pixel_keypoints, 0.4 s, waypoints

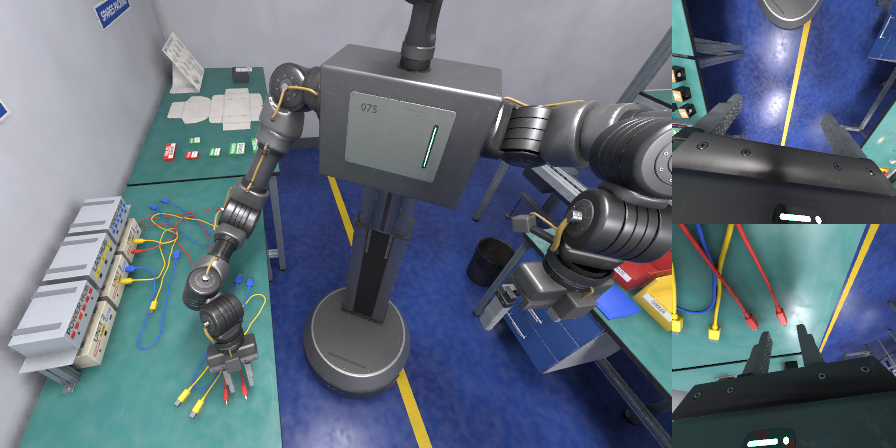R -238 401 763, 11 94 34, 94 -21 27, 36. L 299 148 484, -5 71 71, 99 -6 14, 110. Camera 883, 5 -70 -71

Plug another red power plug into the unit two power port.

R396686530396748528417734530 L728570500
